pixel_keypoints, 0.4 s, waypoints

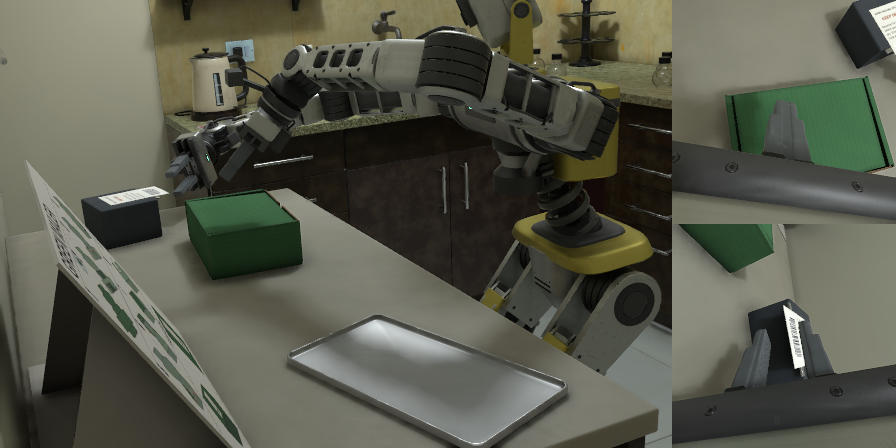R -315 -83 1561, -24 49 -84, -28 -86 -42, 30. L -174 -85 1283, -62 75 25, 3 -30 95, 0. Base. Camera 447, -7 -95 -30

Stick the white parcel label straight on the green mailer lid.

R355401487 L436335500393419502391424498 B500500500
